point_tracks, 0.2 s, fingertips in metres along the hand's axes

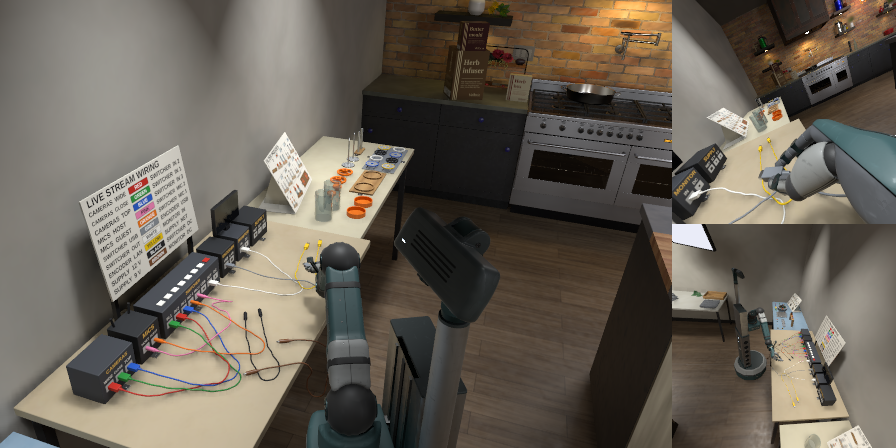R -86 149 1899, -67 3 75, 70 -31 64, 3, tips 14 34 125, 17 59 126, 7 45 63. Base. Camera 2043, 3 -88 -48
0: (333.1, 266.7, 1.809)
1: (307.8, 266.8, 1.891)
2: (312.7, 264.5, 1.906)
3 thumb: (0.014, 0.034, 0.125)
4 index: (0.017, 0.059, 0.126)
5 middle: (0.007, 0.045, 0.063)
base: (0.000, 0.000, 0.000)

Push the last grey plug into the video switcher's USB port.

0: (316.9, 268.2, 1.817)
1: (291.3, 269.6, 1.894)
2: (295.3, 267.4, 1.908)
3 thumb: (0.019, 0.063, 0.113)
4 index: (0.021, 0.030, 0.113)
